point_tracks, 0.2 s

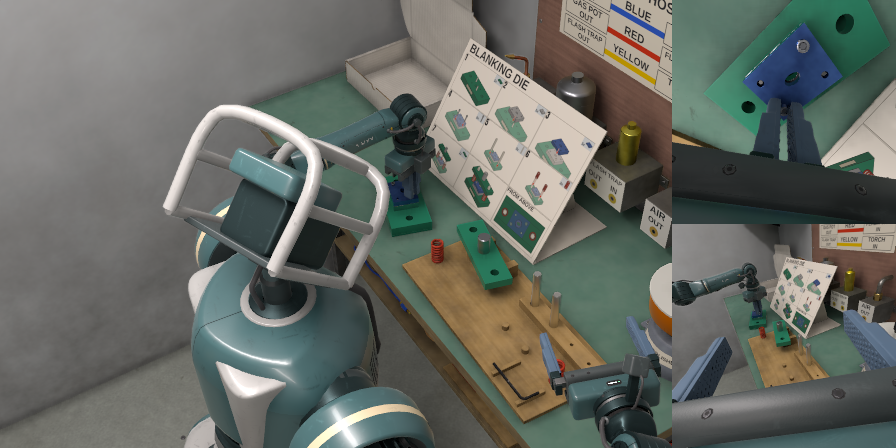R 351 155 1179, -7 -62 78, 98 -20 -7, 110. L 165 -73 1851, 10 72 68, 70 -53 47, 9. Base. Camera 1275, -9 -73 -67
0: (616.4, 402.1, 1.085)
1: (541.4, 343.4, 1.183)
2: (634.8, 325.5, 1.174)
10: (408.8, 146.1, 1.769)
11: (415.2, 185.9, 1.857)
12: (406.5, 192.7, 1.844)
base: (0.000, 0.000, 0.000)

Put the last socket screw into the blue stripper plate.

0: (616.5, 402.1, 1.085)
1: (541.5, 343.4, 1.183)
2: (634.9, 325.5, 1.174)
10: (408.4, 146.3, 1.770)
11: (415.1, 188.3, 1.853)
12: (406.6, 190.9, 1.850)
